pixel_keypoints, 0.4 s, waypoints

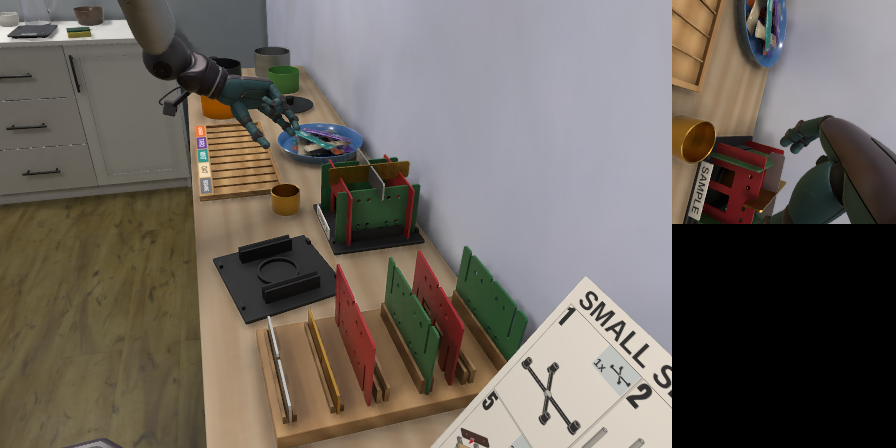R -110 -170 965, 66 75 2, 46 -42 78, 83, tips 15 -2 125, 23 95 125, 6 96 125, -10 40 66, -21 39 60. Camera 553, 3 -84 -54

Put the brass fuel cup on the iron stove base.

R403302528429380527459356515t500501499m500500500r500500500l500500500
